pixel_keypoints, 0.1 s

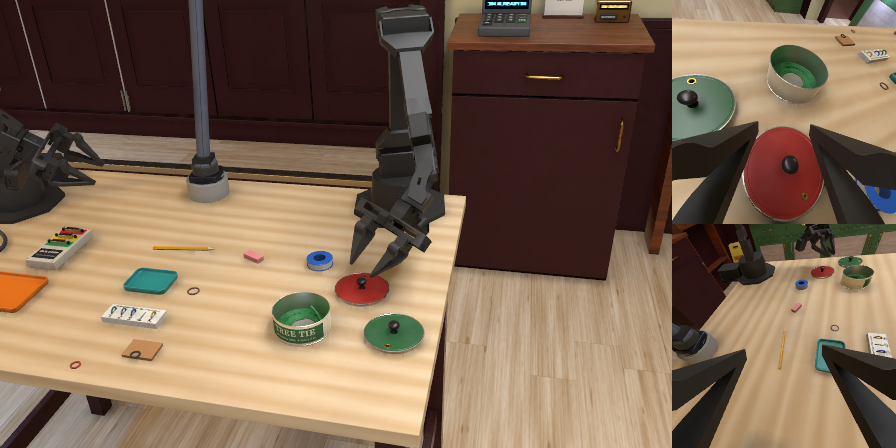R -470 -100 1297, 83 44 36, 4 59 -81, 66. L 51 75 1204, -56 83 -4, -73 -47 50, 44. Camera 731, -5 -87 -49

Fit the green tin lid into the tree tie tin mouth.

R197377500263405500252439500 L571481467521551479545579482
